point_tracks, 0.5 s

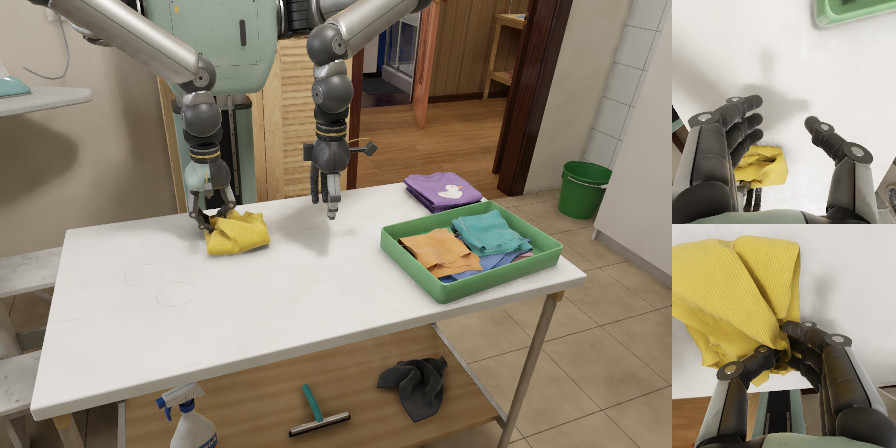R -270 -7 1055, -3 87 50, -95 13 -28, 3, tips 0 -9 144, 23 8 146, 0 12 148, -23 8 146. L -15 -43 1004, -4 86 51, 19 51 -84, 48, tips 0 34 145, 23 -33 147, 0 -33 147, -23 -32 147. Base. Camera 1374, 3 -86 -51
0: (206.2, 169.3, 0.995)
1: (217.1, 219.1, 1.058)
2: (206.5, 220.5, 1.051)
3: (0.000, -0.009, 0.144)
4: (0.023, 0.008, 0.146)
5: (0.000, 0.012, 0.148)
6: (-0.023, 0.008, 0.146)
10: (329.6, 148.5, 0.942)
11: (330.9, 210.3, 0.975)
12: (324.9, 194.8, 1.033)
13: (0.000, 0.034, 0.145)
14: (0.023, -0.033, 0.147)
15: (0.000, -0.033, 0.147)
16: (-0.023, -0.032, 0.147)
base: (0.000, 0.000, 0.000)

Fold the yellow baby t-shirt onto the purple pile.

0: (209.4, 171.1, 0.999)
1: (223.5, 220.1, 1.064)
2: (206.1, 222.3, 1.053)
3: (0.000, -0.021, 0.145)
4: (0.023, 0.015, 0.147)
5: (0.000, 0.014, 0.146)
6: (-0.023, 0.014, 0.147)
10: (329.5, 148.4, 0.942)
11: (330.8, 210.4, 0.975)
12: (324.8, 194.7, 1.033)
